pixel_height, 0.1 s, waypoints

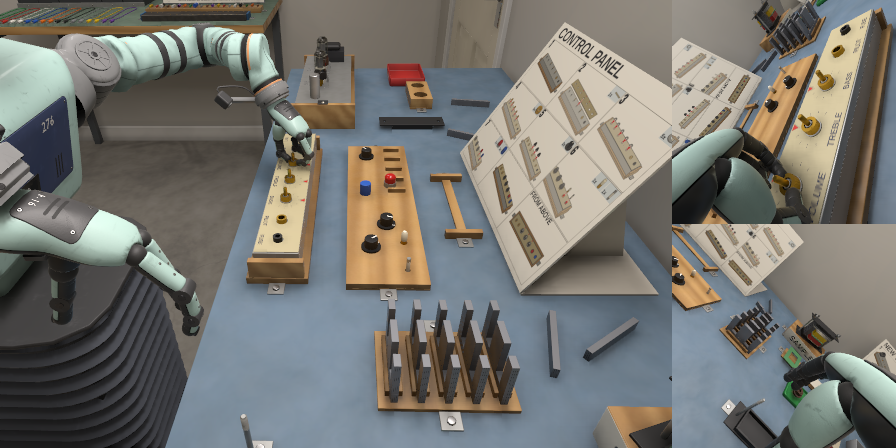R -162 261 246, -1 100 0, 100 1 -1, 81, tips 13 -10 103, 18 89 104, 3 90 105. L -81 418 765, 0 100 0, -83 0 56, 5, tips 17 -27 91, 15 -51 92, 6 -36 55. Base. Camera 457, -1 59 81, 100 1 0

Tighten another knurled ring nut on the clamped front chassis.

R124313196500500499500 L294164039500523500495t499484491i504517489m500500499 B500500500
